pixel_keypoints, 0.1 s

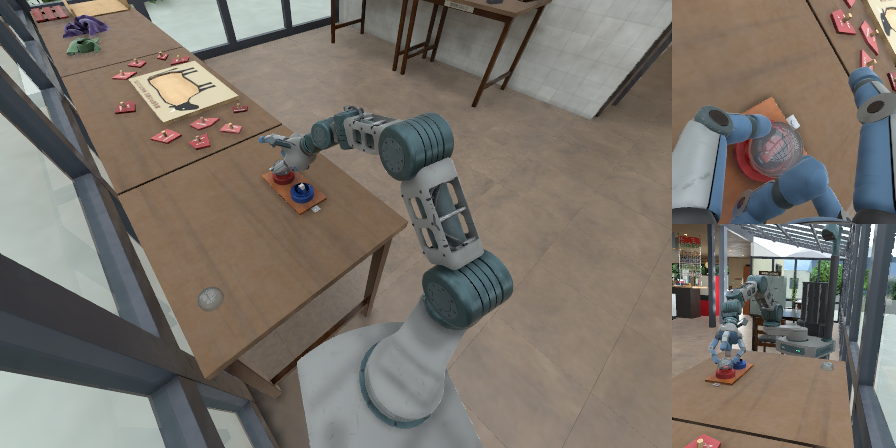R -178 -200 883, -62 12 78, 52 -67 52, 46, tips 0 -31 157, 93 0 158, 0 34 159, 24 0 98. Base. Camera 651, 0 -61 -79

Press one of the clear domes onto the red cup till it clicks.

R464391502440416506451403497t500512496i500500500m500482493r500500501 B500500500
